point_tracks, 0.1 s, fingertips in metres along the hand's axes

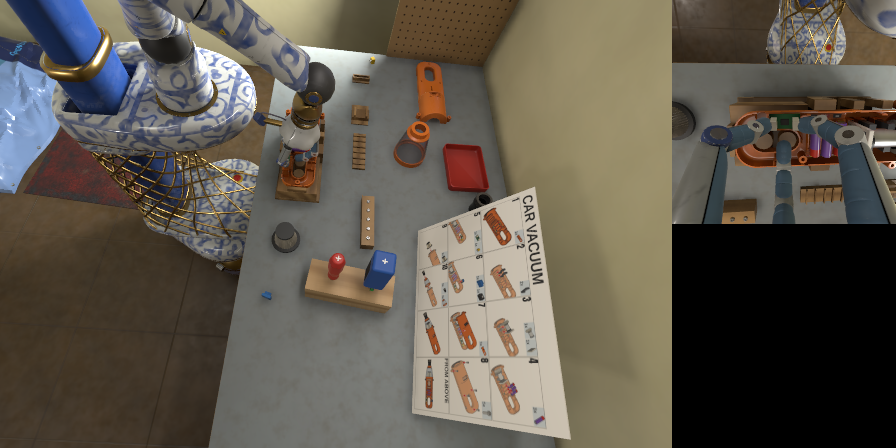R -110 -169 864, -29 36 89, 53 -72 46, 27, tips 0 -24 146, 22 13 146, -13 7 143. Base. Camera 1582, 8 -44 -90
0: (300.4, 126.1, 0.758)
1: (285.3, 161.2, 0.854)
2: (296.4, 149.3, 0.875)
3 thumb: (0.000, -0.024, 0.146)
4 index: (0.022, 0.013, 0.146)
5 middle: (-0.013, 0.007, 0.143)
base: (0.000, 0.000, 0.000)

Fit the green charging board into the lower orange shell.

0: (300.0, 127.3, 0.763)
1: (287.7, 160.3, 0.863)
2: (295.3, 152.3, 0.877)
3 thumb: (0.000, -0.018, 0.144)
4 index: (0.017, 0.005, 0.143)
